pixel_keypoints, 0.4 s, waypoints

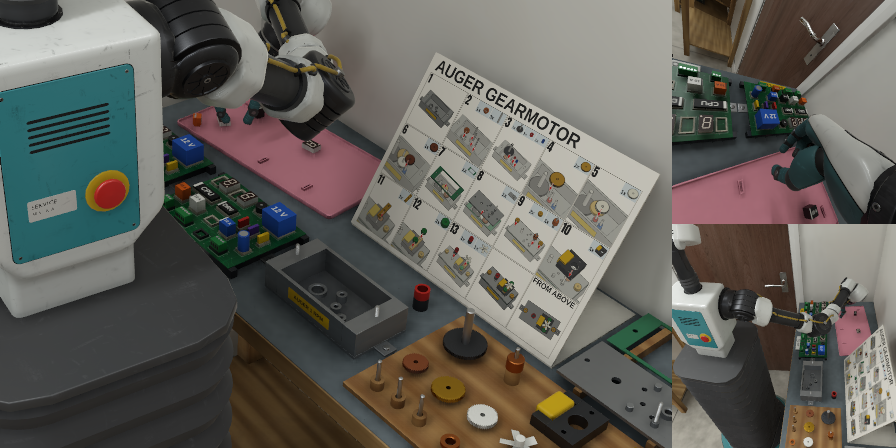R -168 -182 1895, -7 81 58, -100 -4 -6, 10, tips 15 29 125, 15 65 125, 6 44 74, -10 40 66, -21 39 59. Base. Camera 1039, 6 -81 -58

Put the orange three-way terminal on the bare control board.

R402243501410339501390338501t499500500i500500500m500500500r500500500l500500500 B577510498
